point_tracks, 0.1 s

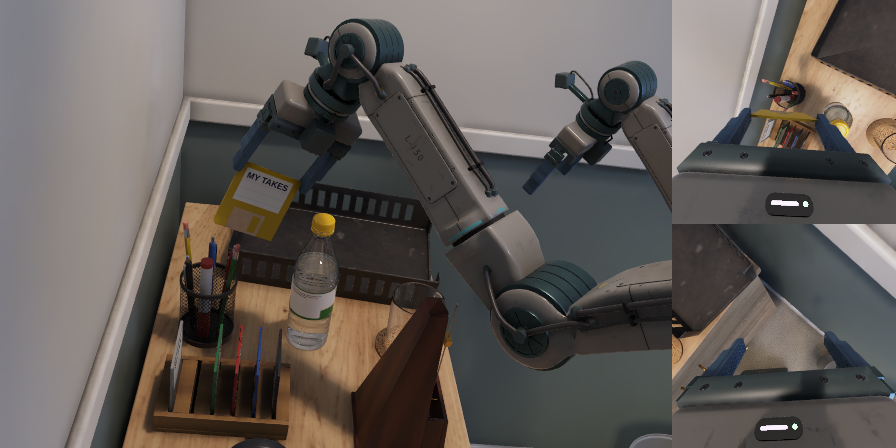R 366 -82 1309, -39 62 69, 68 -32 66, 110. L -81 -68 990, -56 64 53, 81 27 52, 89. Camera 767, 14 -83 -54
0: (590.8, 126.2, 1.226)
1: (528.6, 185.9, 1.266)
2: (565.7, 165.0, 1.352)
10: (323.5, 104.2, 0.927)
11: (307.7, 183.3, 1.019)
12: (236.2, 157.3, 0.962)

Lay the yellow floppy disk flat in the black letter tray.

0: (590.8, 126.2, 1.226)
1: (528.7, 186.0, 1.266)
2: (565.7, 165.1, 1.352)
10: (342.2, 93.1, 0.973)
11: (325.2, 176.5, 1.052)
12: (261.8, 134.5, 1.030)
